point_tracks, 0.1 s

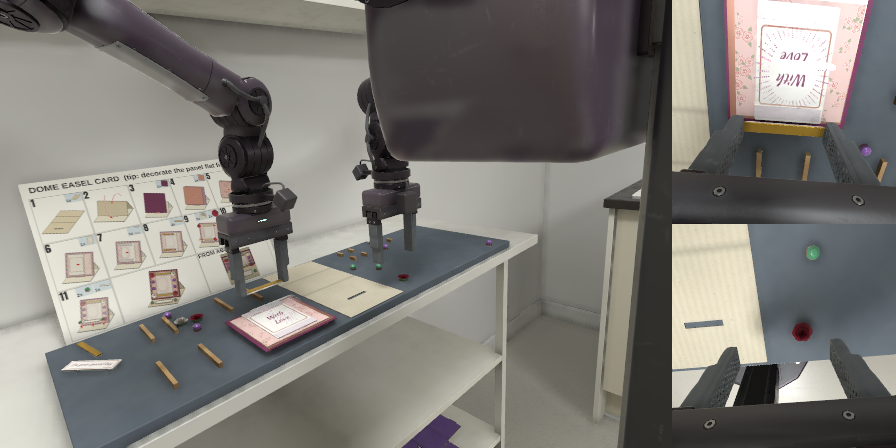R 110 49 759, 8 97 24, 76 -22 62, 78. L -122 95 671, 8 97 24, -76 21 -62, 69. Base. Camera 1221, -8 -97 -24
0: (390.5, 186.1, 0.730)
1: (375.4, 256.2, 0.728)
2: (410.3, 242.8, 0.789)
10: (252.3, 209.4, 0.643)
11: (237.2, 288.3, 0.644)
12: (284.0, 272.1, 0.699)
base: (0.000, 0.000, 0.000)

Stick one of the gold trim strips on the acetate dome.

0: (390.0, 186.1, 0.728)
1: (374.9, 256.4, 0.727)
2: (410.0, 242.8, 0.788)
10: (251.1, 210.0, 0.641)
11: (237.0, 288.8, 0.643)
12: (282.2, 272.9, 0.696)
